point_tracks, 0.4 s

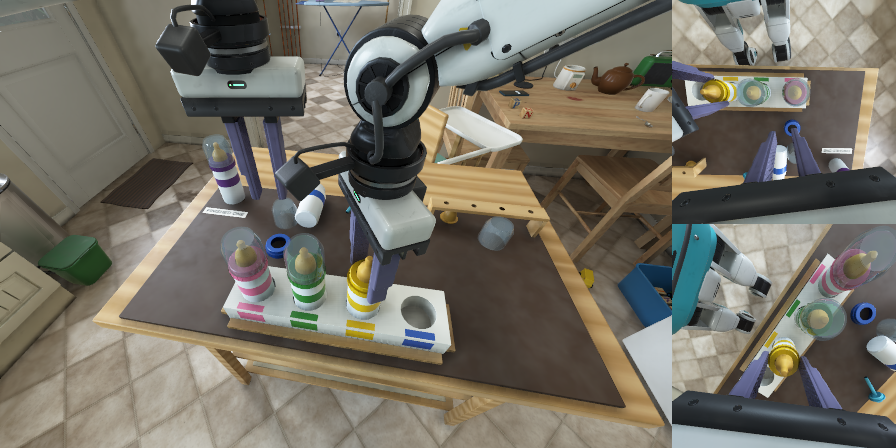R 45 72 373, 0 70 72, -30 -68 66, 56. L -100 -53 390, 0 69 72, -100 0 0, 28. Base. Head 0 46. Camera 1310, 0 -70 -72
0: (375.2, 212.6, 0.287)
1: (377.1, 296.7, 0.348)
2: (356.8, 253.3, 0.398)
10: (248.9, 105.8, 0.303)
11: (252.2, 187.7, 0.390)
12: (284.1, 187.7, 0.390)
base: (0.000, 0.000, 0.000)
head: (0.002, 0.798)

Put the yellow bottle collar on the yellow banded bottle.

0: (374.9, 213.2, 0.288)
1: (373.4, 292.1, 0.354)
2: (359.4, 257.5, 0.394)
10: (248.9, 105.7, 0.303)
11: (252.2, 187.7, 0.390)
12: (284.1, 187.6, 0.390)
